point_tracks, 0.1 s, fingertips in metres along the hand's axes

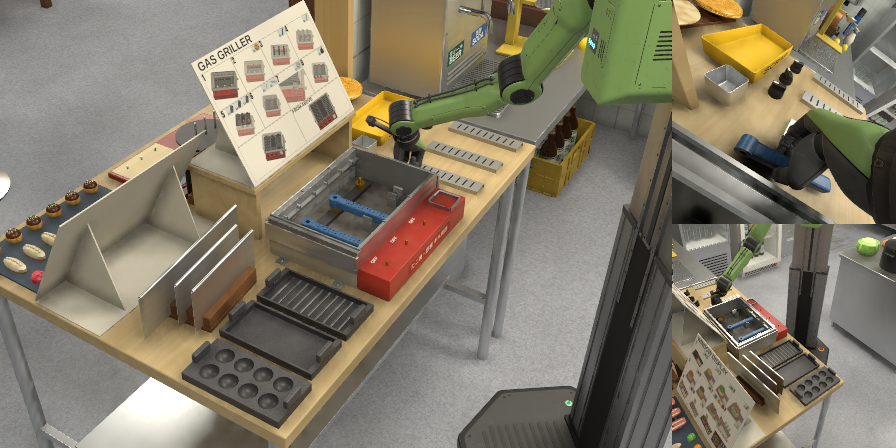R 169 -127 2120, -14 85 50, 50 -37 78, 17, tips 15 29 124, 23 61 125, 7 62 125, -10 41 61. Base. Camera 2008, 0 -80 -60
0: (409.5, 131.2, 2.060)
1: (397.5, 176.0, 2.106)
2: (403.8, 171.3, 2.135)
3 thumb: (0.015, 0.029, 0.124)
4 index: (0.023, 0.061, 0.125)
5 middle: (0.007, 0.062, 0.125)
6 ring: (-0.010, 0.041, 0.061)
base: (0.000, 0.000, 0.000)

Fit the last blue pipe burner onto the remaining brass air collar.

0: (407.9, 129.4, 2.062)
1: (397.0, 173.0, 2.114)
2: (401.0, 170.2, 2.131)
3 thumb: (0.018, 0.052, 0.116)
4 index: (0.021, 0.050, 0.121)
5 middle: (0.006, 0.051, 0.121)
6 ring: (-0.010, 0.042, 0.058)
